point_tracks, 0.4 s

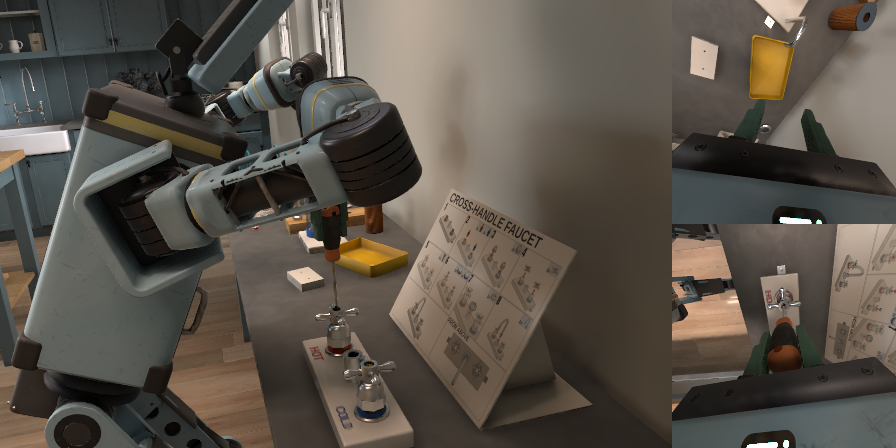R -10 12 1030, 7 96 28, 93 -17 33, 33. L 6 -192 1510, 34 85 40, 74 -51 44, 50. Base. Camera 570, -7 -95 -29
0: (324.0, 161.9, 0.996)
1: (315.1, 232.9, 1.021)
2: (343.6, 227.6, 1.039)
10: (320.8, 103.5, 1.462)
11: (347.6, 141.3, 1.526)
12: (327.0, 153.8, 1.495)
base: (0.000, 0.000, 0.000)

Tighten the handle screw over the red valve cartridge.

0: (324.7, 165.4, 0.998)
1: (324.2, 233.4, 1.035)
2: (335.3, 233.5, 1.029)
10: (321.1, 103.6, 1.463)
11: (347.9, 141.3, 1.526)
12: (327.3, 153.8, 1.495)
